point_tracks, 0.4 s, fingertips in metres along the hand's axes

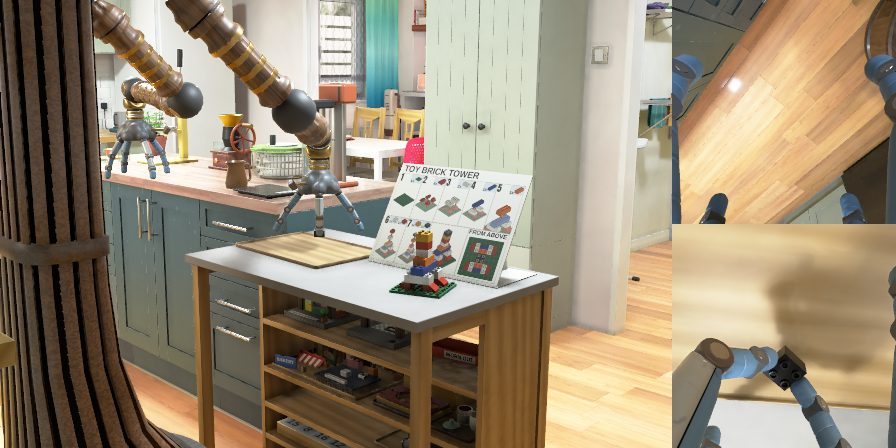R -50 14 2413, 1 98 19, -3 -19 98, 25, tips 0 -22 178, 128 0 171, 0 23 178, -123 0 174. L -684 -181 2769, 0 98 19, 64 14 -76, 195, tips 0 110 179, 110 0 179, 0 -110 179, -110 0 179. Base. Camera 529, 0 -98 -19
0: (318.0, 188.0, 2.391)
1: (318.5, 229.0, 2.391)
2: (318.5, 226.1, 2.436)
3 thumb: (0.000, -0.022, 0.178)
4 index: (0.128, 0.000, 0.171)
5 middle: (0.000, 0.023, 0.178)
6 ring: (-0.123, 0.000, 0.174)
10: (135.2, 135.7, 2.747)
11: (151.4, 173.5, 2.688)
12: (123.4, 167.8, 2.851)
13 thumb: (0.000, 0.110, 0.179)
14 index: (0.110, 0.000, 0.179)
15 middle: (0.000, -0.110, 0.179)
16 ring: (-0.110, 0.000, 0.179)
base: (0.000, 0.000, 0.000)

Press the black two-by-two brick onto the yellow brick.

0: (322.4, 153.1, 2.347)
1: (322.5, 194.4, 2.354)
2: (323.1, 192.9, 2.384)
3 thumb: (0.000, -0.005, 0.169)
4 index: (0.121, 0.000, 0.175)
5 middle: (0.000, -0.002, 0.163)
6 ring: (-0.119, 0.000, 0.176)
10: (135.2, 135.7, 2.747)
11: (151.4, 173.5, 2.688)
12: (123.3, 167.7, 2.851)
